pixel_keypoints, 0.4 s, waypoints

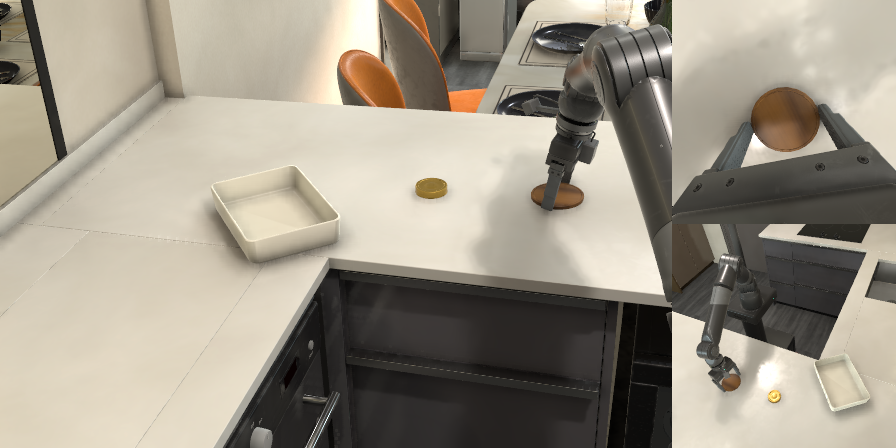R 397 -61 1749, -11 82 57, 46 -46 76, 94. Camera 850, -7 -87 -49

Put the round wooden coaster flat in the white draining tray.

R735353497710459500726422495
